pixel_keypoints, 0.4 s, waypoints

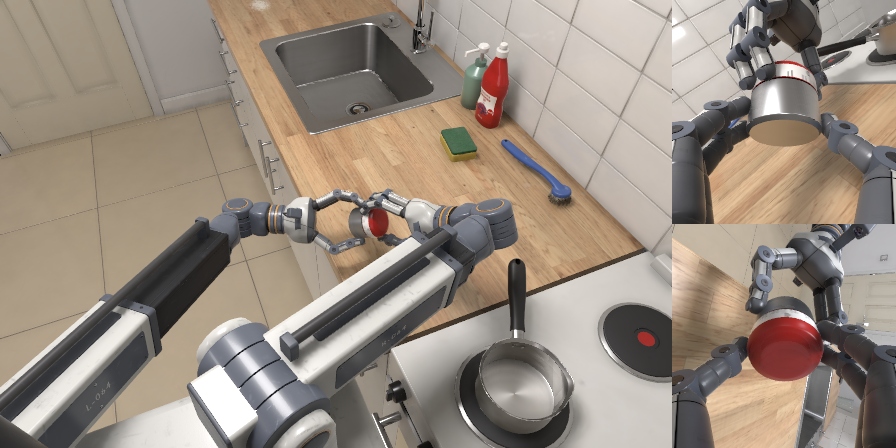R 79 -3 965, -71 -1 71, -41 -80 -43, 54, tips 0 -36 145, 12 34 146, -12 35 146. L 45 -3 988, 99 3 -12, -5 99 -12, 54, tips 0 37 145, 12 -34 147, -12 -35 147. Camera 1755, -4 -66 -75

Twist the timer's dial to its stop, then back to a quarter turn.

R591497500546514497534478504t500523494i500482496m500482496 L460493500519527500520465501t500504500i500496500m500496500
